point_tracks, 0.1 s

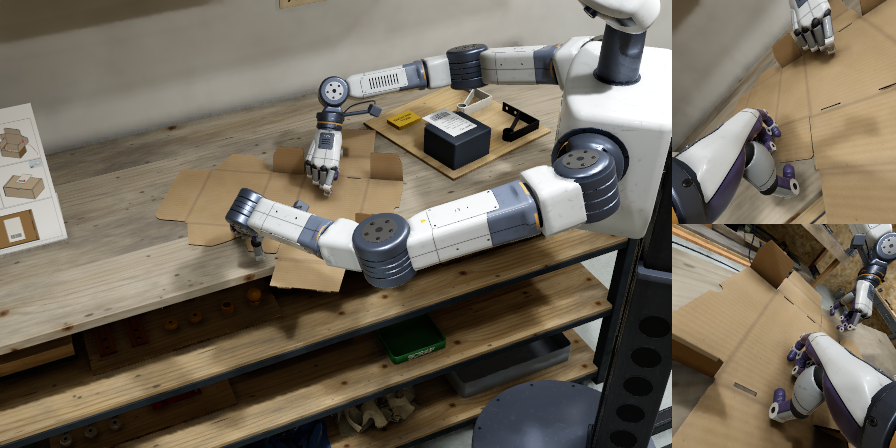R -10 -84 1957, 2 79 61, -20 60 -78, 29, tips 16 16 107, 16 78 107, 6 43 74, -10 40 66, -22 39 59. L -167 44 1780, 1 72 69, 18 68 -71, 30, tips 16 -16 107, 16 -78 108, 6 -44 75, -9 -40 66, -21 -39 60. Base. Camera 1121, -3 -79 -61
0: (329.8, 143.8, 1.884)
1: (333.1, 181.4, 1.976)
2: (328.8, 193.3, 1.938)
3: (0.016, 0.016, 0.107)
4: (0.016, 0.078, 0.107)
5: (0.006, 0.043, 0.074)
6: (-0.010, 0.040, 0.066)
7: (-0.022, 0.039, 0.059)
10: (252.7, 202.4, 1.697)
11: (258.4, 252.1, 1.762)
12: (255.7, 235.7, 1.797)
13: (0.016, -0.016, 0.107)
14: (0.016, -0.078, 0.108)
15: (0.006, -0.044, 0.075)
16: (-0.009, -0.040, 0.066)
17: (-0.021, -0.039, 0.060)
base: (0.000, 0.000, 0.000)

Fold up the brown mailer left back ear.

0: (329.2, 150.7, 1.897)
1: (333.5, 187.2, 1.991)
2: (328.8, 200.4, 1.949)
3: (0.014, 0.014, 0.108)
4: (0.015, 0.084, 0.110)
5: (0.006, 0.043, 0.075)
7: (-0.021, 0.039, 0.059)
10: (252.2, 206.7, 1.710)
11: (258.1, 256.0, 1.775)
12: (255.4, 239.7, 1.811)
16: (-0.010, -0.040, 0.067)
17: (-0.021, -0.039, 0.059)
